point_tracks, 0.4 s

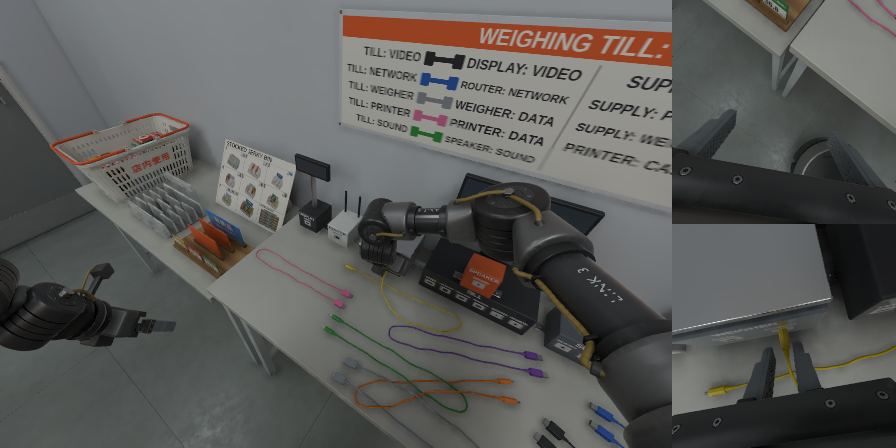R 157 130 793, 27 36 89, 84 37 -40, 22. L -424 217 576, 7 39 92, 99 11 -13, 110. Base. Head 0 42. Camera 685, 0 -74 -67
0: (382.0, 256.0, 0.686)
1: (379.9, 262.6, 0.802)
2: (392.6, 268.6, 0.785)
10: (94.2, 317.6, 0.466)
11: (170.6, 325.6, 0.568)
12: (118.5, 316.1, 0.584)
base: (0.000, 0.000, 0.000)
head: (0.000, 0.737)

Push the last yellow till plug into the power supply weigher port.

0: (383.6, 258.6, 0.653)
1: (375.2, 264.7, 0.770)
2: (389.5, 268.0, 0.761)
10: (94.3, 317.6, 0.466)
11: (170.8, 325.6, 0.567)
12: (118.6, 316.0, 0.584)
